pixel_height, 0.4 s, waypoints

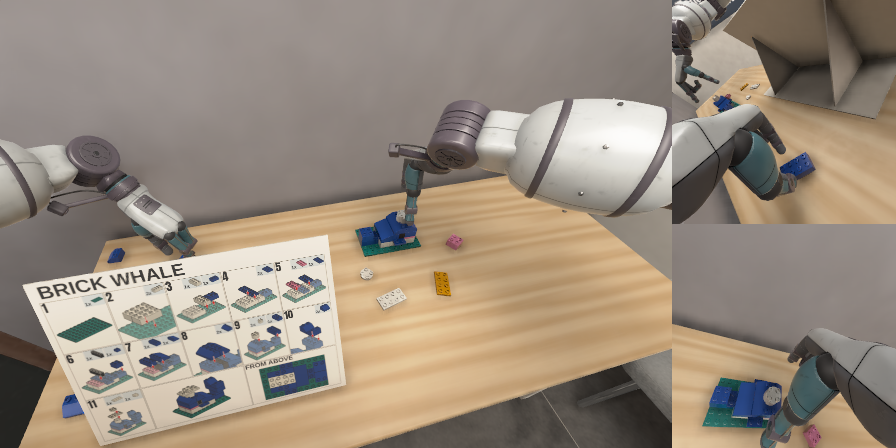R 176 454 522, -7 100 -5, 11 6 99, 84, tips 21 -13 152, 21 128 153, 9 54 93. L -385 539 421, 0 100 1, -95 -1 30, 23, tips 21 -28 153, 22 -88 155, 8 -54 93. Base. Head 11 46. Camera 595, 0 72 69, 100 0 0

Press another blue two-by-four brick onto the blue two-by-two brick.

R406207140501489499488t500509501i500492501m500500500 L177251056500500500501t500501501i500500500m500500500 B500500500 E499500
